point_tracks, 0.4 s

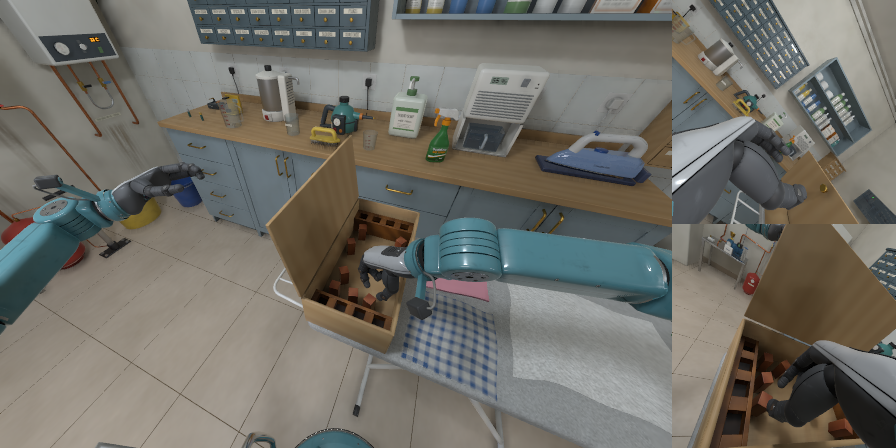R 78 134 465, -7 77 64, -64 -53 56, 10, tips 15 29 124, 16 64 124, 6 44 73. L -309 -92 464, 98 -1 -18, -13 68 -72, 47, tips 15 -16 124, 21 -78 126, 4 -78 125. Base. Head 6 43. Camera 1397, 0 -73 -68
0: (385.1, 247.4, 0.388)
1: (378.3, 292.8, 0.456)
2: (367.6, 282.7, 0.473)
3: (0.015, 0.029, 0.124)
4: (0.016, 0.064, 0.124)
5: (0.006, 0.044, 0.073)
10: (138.0, 181.2, 0.486)
11: (175.5, 187.8, 0.440)
12: (195.1, 170.5, 0.488)
13: (0.015, -0.016, 0.124)
14: (0.021, -0.078, 0.126)
15: (0.004, -0.078, 0.125)
base: (0.000, 0.000, 0.000)
head: (0.101, 0.752)

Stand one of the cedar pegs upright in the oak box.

0: (383.9, 250.7, 0.396)
1: (378.3, 295.9, 0.462)
2: (365.9, 284.0, 0.483)
3: (0.015, 0.026, 0.125)
4: (0.015, 0.069, 0.125)
10: (137.9, 181.1, 0.485)
11: (175.4, 187.7, 0.440)
12: (195.0, 170.5, 0.488)
13: (0.016, -0.016, 0.124)
14: (0.021, -0.078, 0.125)
15: (0.004, -0.077, 0.125)
